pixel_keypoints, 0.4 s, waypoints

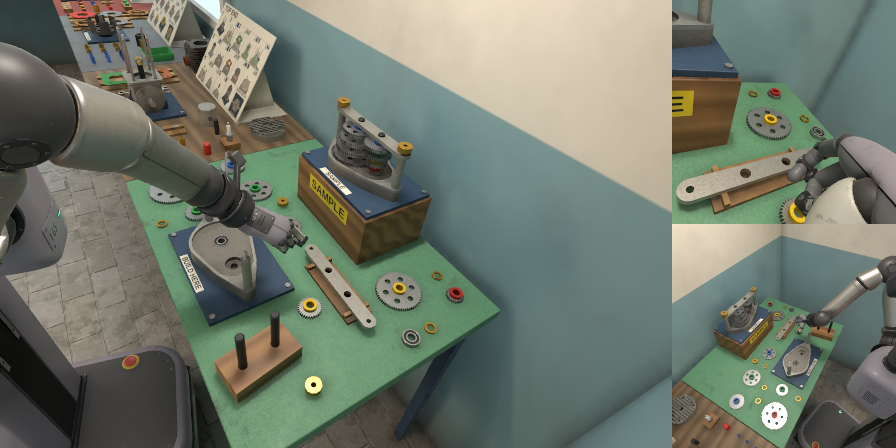R -101 27 718, 6 38 92, 92 33 -20, 29, tips 13 11 91, 13 68 91, 5 36 62, -8 34 55. Base. Camera 636, 10 -74 -67

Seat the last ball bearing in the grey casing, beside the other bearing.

R513570477503588482529605477t500499500i500500500m500500500r500500500 B500500500
